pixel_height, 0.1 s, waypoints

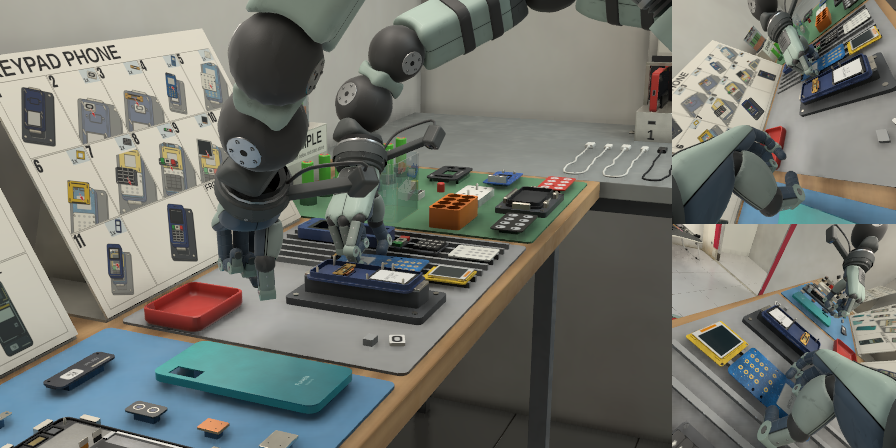R 38 347 1034, 22 97 -4, -44 6 -90, 27, tips 13 12 91, 13 66 91, 5 37 57, -8 35 51. L -77 301 817, 1 100 1, 32 0 -95, 10, tips 14 -24 90, 15 -55 91, 5 -36 63, -8 -34 56. Base. Camera 354, -1 28 96, 100 2 0

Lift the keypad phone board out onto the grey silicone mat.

R373266005500500500508t499495502i499506502m500500505r500499504 L258294053500501500499t500500500i500500500m500500500r500500500 B500500500
